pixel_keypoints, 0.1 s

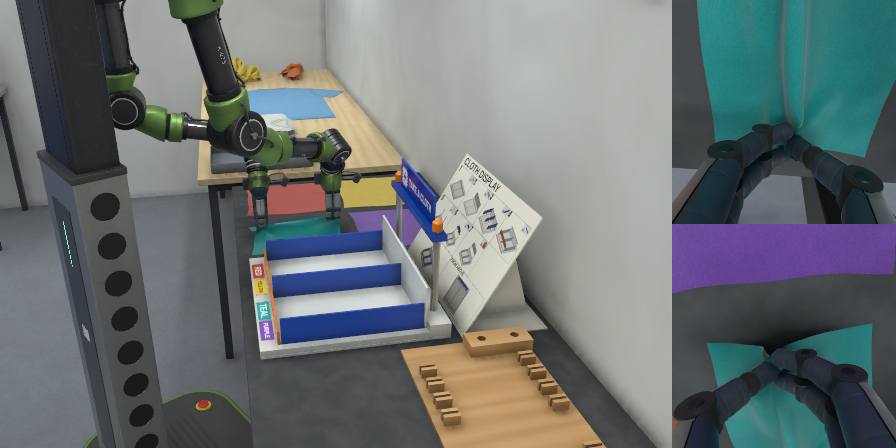R -11 -21 1876, 2 92 39, 14 38 -91, 0, tips 0 -13 143, 12 -1 142, -12 -2 145. L -208 -6 1851, 2 91 42, 15 42 -90, 0, tips 0 11 145, 12 -1 147, -12 0 147. Base. Camera 795, -2 -91 -41

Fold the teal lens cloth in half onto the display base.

R494420496495479496495482496t500516492i500495498m500485492 L422428496425490497425485497t500476486i500519489m500519489 B500500500
